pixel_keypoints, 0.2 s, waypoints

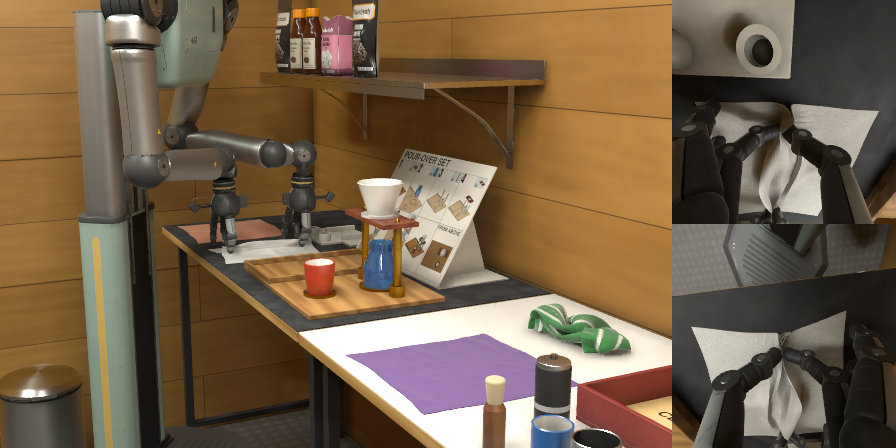R -281 59 2292, 6 97 22, -38 -18 91, 0, tips 0 -11 143, 23 77 145, 0 6 144, -23 84 143. L -94 44 2355, -2 98 19, 37 18 -91, 0, tips 0 6 143, 23 -78 145, 0 -10 144, -23 -78 145. Base. Camera 1333, -1 -98 -20

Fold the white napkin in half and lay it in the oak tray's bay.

R389464500395531498392528501t500517491i500501500m500476486r500505496 L465456500466522500463520500t500484491i500500500m500523488r500500500 B500500500
